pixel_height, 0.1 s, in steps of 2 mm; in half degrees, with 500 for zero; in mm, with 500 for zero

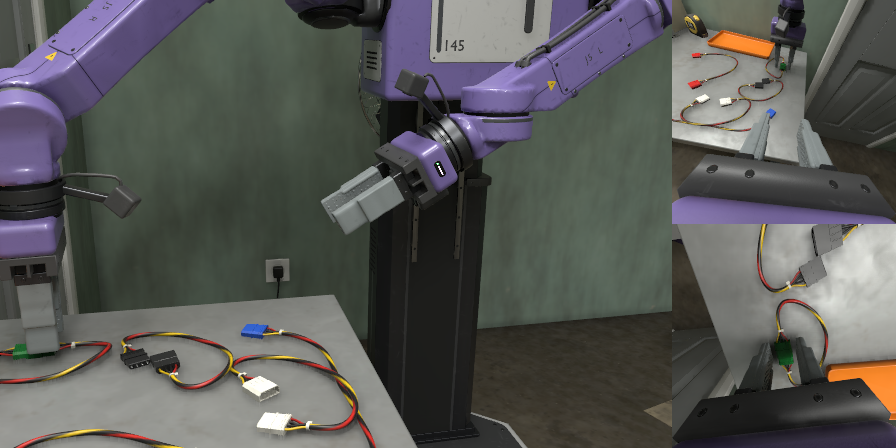R -289 290 600, 0 100 1, 29 1 -96, 34. L 7 193 698, -83 50 -23, -26 0 97, 40. Camera 1115, 0 28 96, 100 -1 0

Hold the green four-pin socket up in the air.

R046339407500500500500 L341211461
